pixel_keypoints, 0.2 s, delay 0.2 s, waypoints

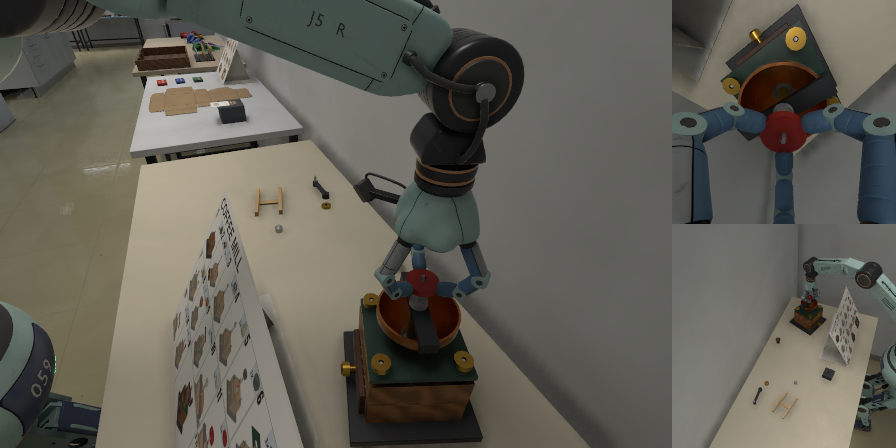R 111 80 442, 0 82 58, 88 -27 39, 36, tips 0 -26 132, 22 13 132, -22 13 131. Base. Camera 1303, -1 -82 -57

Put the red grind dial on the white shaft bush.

R596498538569618537594601523t500505498i493496497m507496497 B500499500
